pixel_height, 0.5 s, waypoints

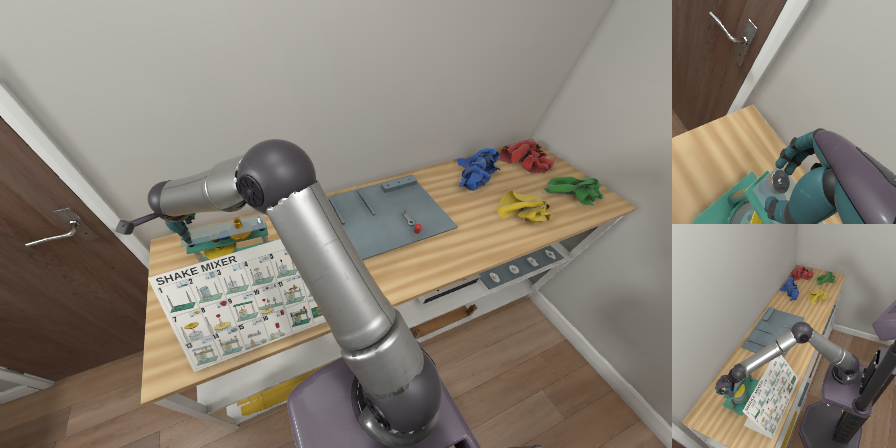R -431 609 492, 2 100 -1, -65 2 76, 35, tips 17 21 125, 24 71 125, 6 71 126, -10 40 64, -22 39 60. Base. Camera 832, 0 75 66, 100 0 0

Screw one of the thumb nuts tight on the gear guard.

R184233224500437501485t499509500i500495500m500495500r500500502l500500500 B500500500
